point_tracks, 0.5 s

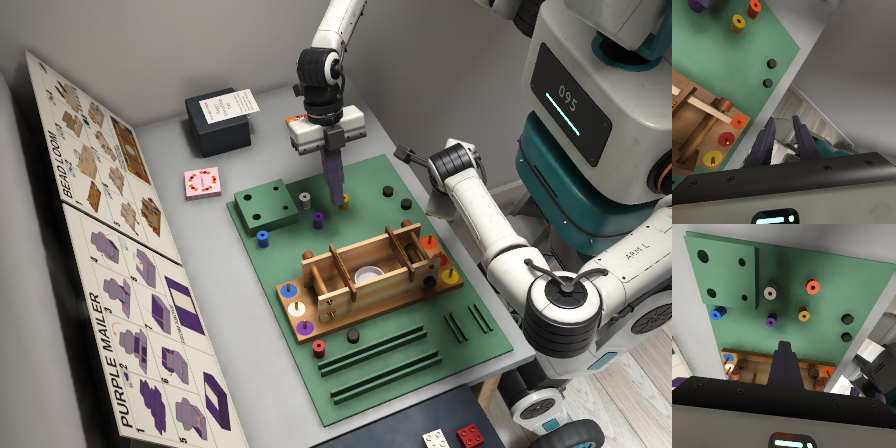R 2 -50 1353, 12 83 55, 92 -30 24, 0. L 208 -57 1335, 12 10 99, 30 -95 6, 33. Base. Camera 1114, 0 -63 -78
0: (328.0, 139.6, 1.287)
1: (331.1, 197.8, 1.351)
2: (340.9, 194.8, 1.355)
10: (448.8, 181.7, 1.217)
11: (450.8, 178.7, 1.337)
12: (442.5, 205.6, 1.334)
base: (0.000, 0.000, 0.000)

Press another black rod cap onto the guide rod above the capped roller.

0: (327.9, 139.5, 1.287)
1: (331.0, 197.7, 1.350)
2: (340.8, 194.7, 1.355)
10: (438.4, 161.9, 1.258)
11: (438.3, 172.7, 1.379)
12: (418.5, 190.3, 1.370)
